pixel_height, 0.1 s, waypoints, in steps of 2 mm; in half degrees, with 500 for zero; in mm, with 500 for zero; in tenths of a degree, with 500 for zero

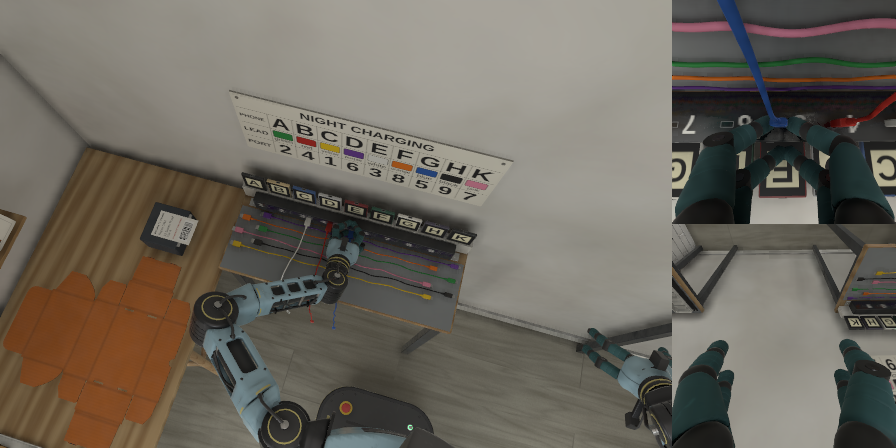R 553 998 91, 16 82 55, -96 0 28, 112, tips 19 -66 131, 19 66 131, -19 66 131, -19 -66 131. L 35 1318 450, 23 50 83, -96 -1 27, 10, tips 19 9 129, 19 -17 131, -19 -4 130, -19 6 130. Base. Camera 2227, 0 94 33, 100 0 0

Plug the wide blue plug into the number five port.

R624350615t500500500i500500500m500500500r500500500 L349228454500500500490t500496499i500514495m500510495r500490495 B500500500
